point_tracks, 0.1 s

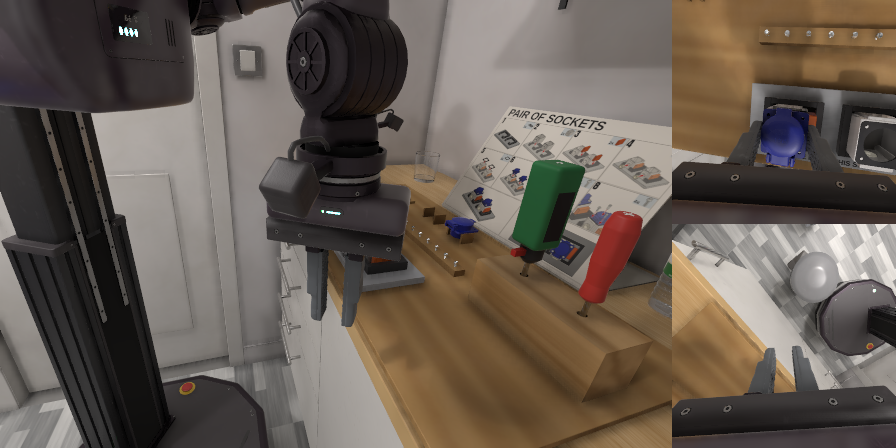R -2 79 317, -4 91 41, -97 -14 22, 19. L 40 -43 660, 11 79 61, 29 56 -78, 50. Base. Camera 317, 5 -91 -41
0: (339.0, 185.3, 0.268)
1: (353.0, 310.3, 0.312)
2: (313.7, 302.3, 0.321)
10: (349.9, 145.3, 0.587)
11: (361.3, 210.8, 0.633)
12: (349.4, 193.0, 0.687)
base: (0.000, 0.000, 0.000)

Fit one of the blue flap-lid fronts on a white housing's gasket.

0: (339.9, 185.0, 0.268)
1: (353.8, 310.1, 0.312)
2: (314.5, 302.1, 0.321)
10: (356.2, 141.3, 0.587)
11: (360.8, 207.9, 0.633)
12: (350.0, 190.6, 0.684)
